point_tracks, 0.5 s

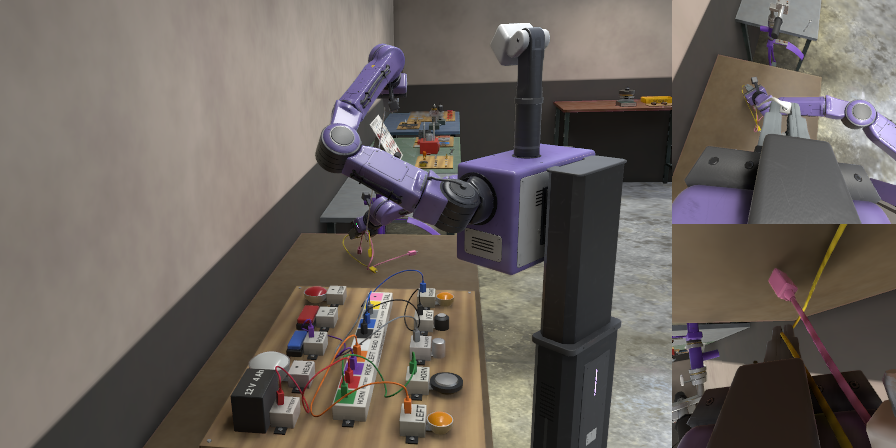R 61 36 2223, -46 38 80, -80 21 -56, 2. L 160 -339 1831, 14 39 91, 99 0 -16, 12. Base. Camera 749, -4 -96 -29
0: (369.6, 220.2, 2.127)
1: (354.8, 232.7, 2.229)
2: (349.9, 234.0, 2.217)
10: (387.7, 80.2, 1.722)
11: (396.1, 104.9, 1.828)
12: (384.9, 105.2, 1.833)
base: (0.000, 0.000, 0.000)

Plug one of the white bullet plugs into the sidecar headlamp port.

0: (369.6, 220.2, 2.127)
1: (354.6, 232.6, 2.229)
2: (350.1, 233.9, 2.218)
10: (388.9, 76.0, 1.713)
11: (395.2, 101.0, 1.821)
12: (388.2, 101.2, 1.824)
